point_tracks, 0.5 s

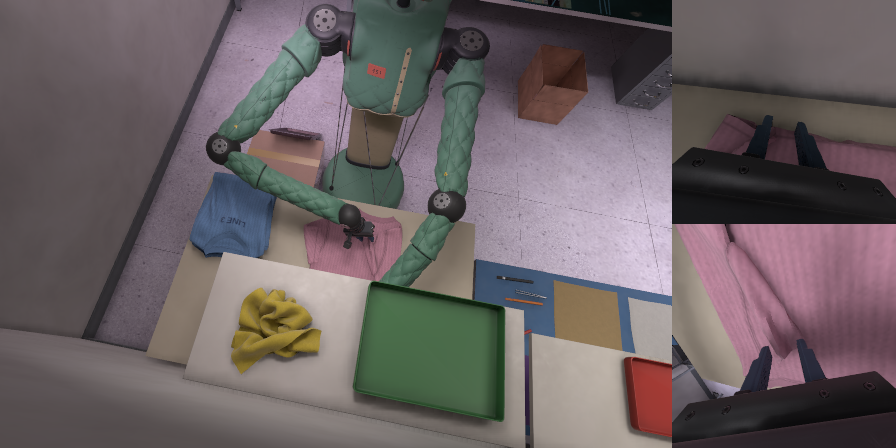R 125 60 1470, 38 42 83, -91 -1 42, 36. L 66 543 1282, 0 93 37, -97 -10 24, 32. Camera 1434, 4 -38 -93
0: (355.9, 225.5, 1.370)
1: (372.0, 237.8, 1.458)
2: (359.2, 237.4, 1.481)
10: (354.4, 348.3, 1.237)
11: (346.5, 373.8, 1.288)
12: (360.8, 376.7, 1.275)

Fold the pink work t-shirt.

0: (340.2, 222.9, 1.326)
1: (352.6, 237.9, 1.421)
2: (339.0, 236.6, 1.436)
10: (360.0, 328.7, 1.225)
11: (349.1, 353.5, 1.280)
12: (363.5, 356.4, 1.273)
